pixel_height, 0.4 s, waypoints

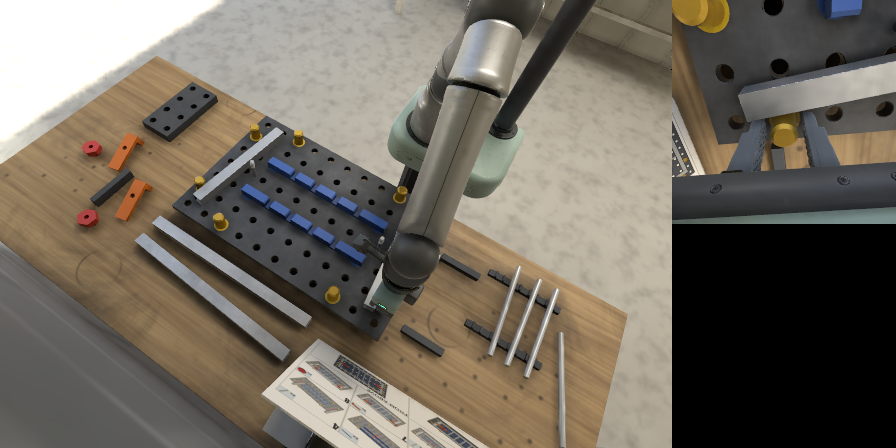R 156 743 244, 0 100 0, 55 0 84, 34. Base. Camera 807, 6 87 49, 100 -7 0

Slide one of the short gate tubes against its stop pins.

R389292095501484500500 B500500500
